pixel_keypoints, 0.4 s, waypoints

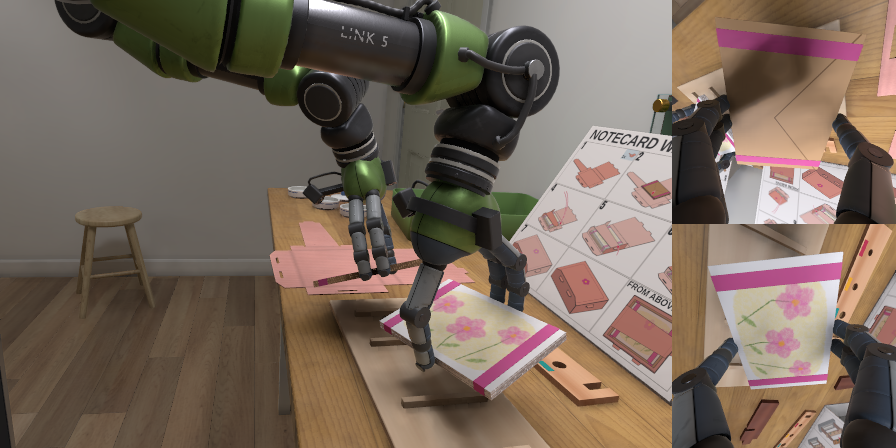R 130 99 493, 21 89 41, 80 -40 44, 100, tips 0 -59 146, 12 58 147, -12 58 147. L 62 53 663, 21 97 -11, 27 5 96, 109, tips 0 63 147, 12 -64 148, -12 -64 148. Base. Camera 307, 5 -96 -26

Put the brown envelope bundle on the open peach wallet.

R601452534579641565664575506t500515501i500486501m500487501 L503428502533554488550536507t500488502i500510502m500510502 B500500500
